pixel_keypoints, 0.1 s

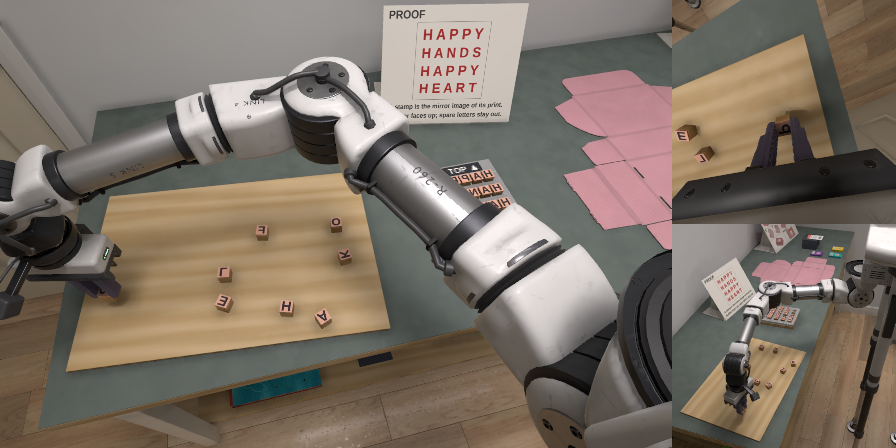R -357 100 591, 0 57 82, -100 1 -1, 19. Base. Camera 612, 0 -56 -83

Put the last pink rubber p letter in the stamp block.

R259512490306577491293576493
